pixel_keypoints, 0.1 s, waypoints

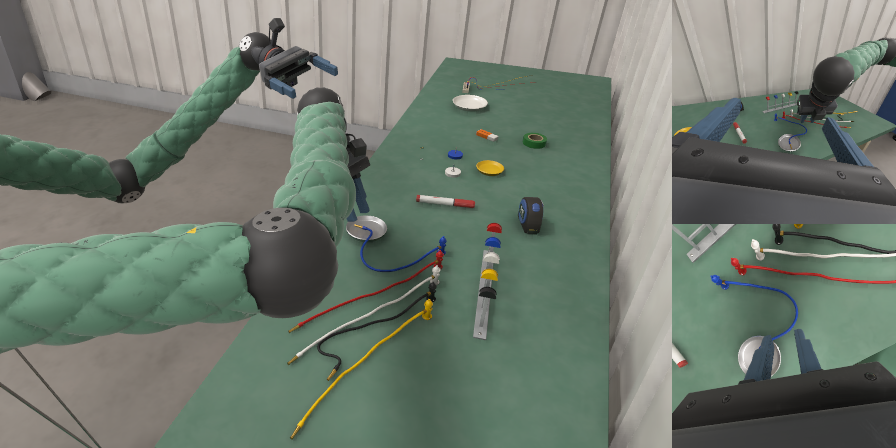R 42 -25 1073, 34 89 29, -65 45 -61, 29. L -52 -313 1179, 67 49 -56, -74 52 -43, 110. Camera 707, -1 -81 -58

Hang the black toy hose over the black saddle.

R499396474527475471510490471 L443258500
